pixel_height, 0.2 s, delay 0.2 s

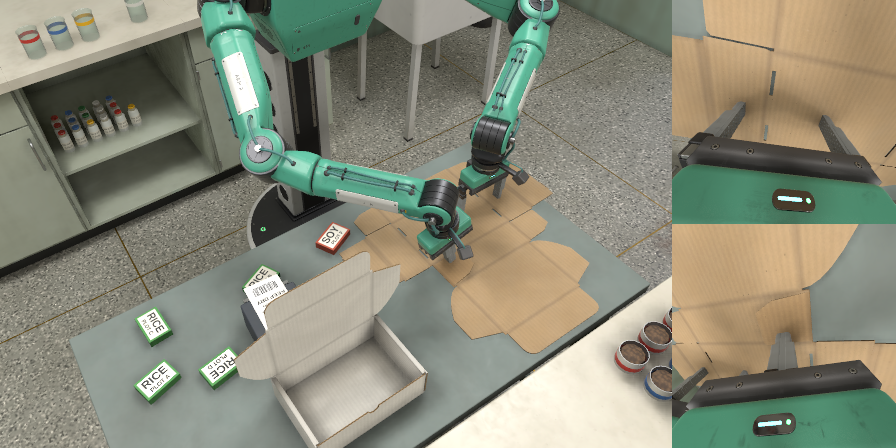R 207 1026 825, 22 97 13, -81 26 -53, 0. L 299 1033 992, 0 100 0, -84 0 -54, 110. Base. Camera 1048, -3 74 67, 100 5 0

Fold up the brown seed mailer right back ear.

R439237096496500508501 L477206000500500501500 B500500500
